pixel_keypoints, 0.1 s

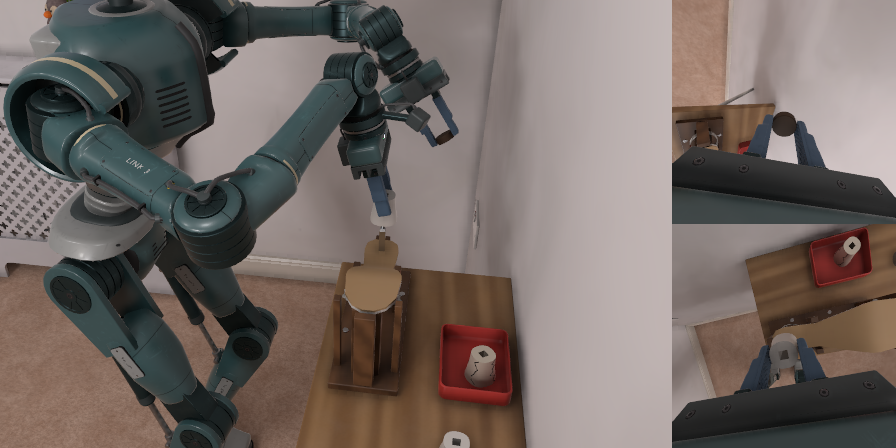R 76 -37 1033, 27 82 51, -15 56 -82, 36. L 186 -158 1165, 54 81 22, 82 -45 -35, 31. Base. Camera 1594, 0 -83 -56

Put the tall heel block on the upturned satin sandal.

R529376511547468501546486518 L570276500613356502596372498
